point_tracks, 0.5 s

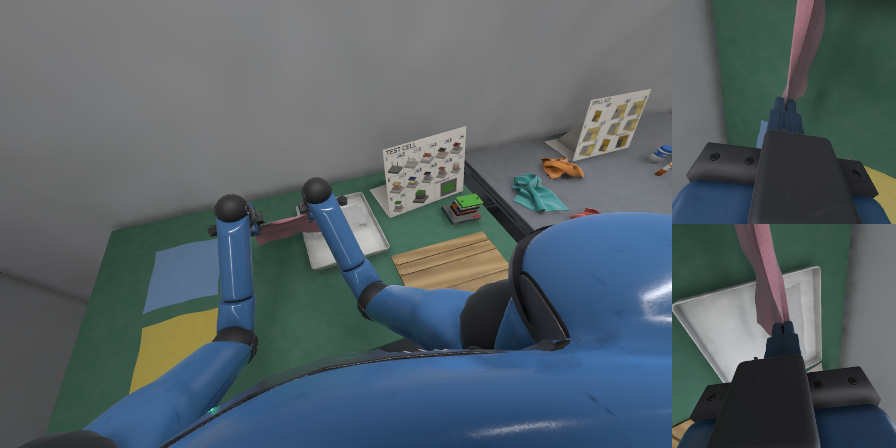R -86 -39 795, -16 20 97, -28 -95 15, 2. L -273 10 764, -9 20 97, 26 95 -17, 2. Base. Head -17 54. Camera 1613, 0 -58 -81
0: (313.0, 202.3, 0.679)
1: (311.6, 215.1, 0.793)
2: (309.9, 209.2, 0.797)
10: (244.3, 218.0, 0.647)
11: (255.5, 229.1, 0.762)
12: (254.2, 222.8, 0.766)
base: (0.000, 0.000, 0.000)
head: (-0.302, 0.951)

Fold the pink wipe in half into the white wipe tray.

0: (341.0, 195.7, 0.696)
1: (336.7, 208.6, 0.811)
2: (335.2, 203.5, 0.814)
10: (275.4, 210.5, 0.660)
11: (280.7, 221.9, 0.775)
12: (279.3, 216.4, 0.778)
head: (-0.303, 0.951)
